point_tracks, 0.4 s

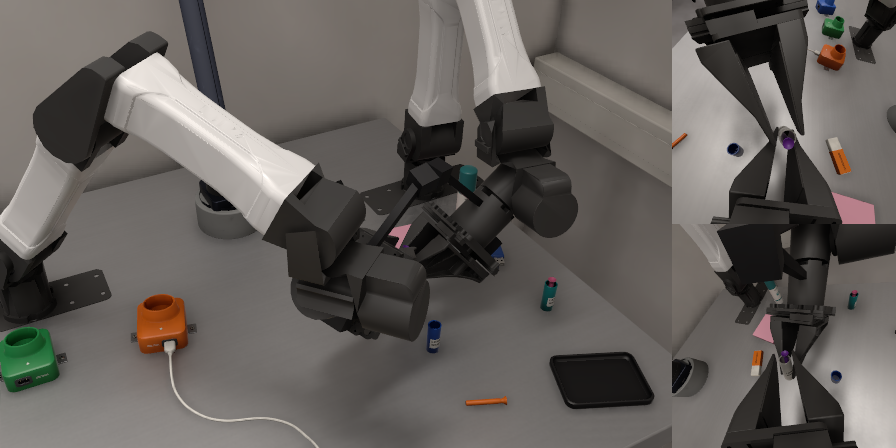R 76 27 857, 38 3 92, 81 47 -35, 21. L 73 56 885, -68 72 9, -45 -52 72, 15. Camera 1495, -1 -81 -58
0: (365.5, 246.2, 0.746)
1: (386.1, 237.6, 0.864)
2: (416.0, 254.7, 0.850)
10: (466.5, 196.9, 0.875)
11: (388.6, 261.8, 0.898)
12: (403.8, 278.5, 0.873)

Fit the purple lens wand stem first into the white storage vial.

0: (351.3, 239.4, 0.721)
1: (380.9, 233.4, 0.837)
2: (411.1, 250.7, 0.821)
10: (468.2, 196.9, 0.876)
11: (389.6, 259.1, 0.905)
12: (403.3, 276.2, 0.882)
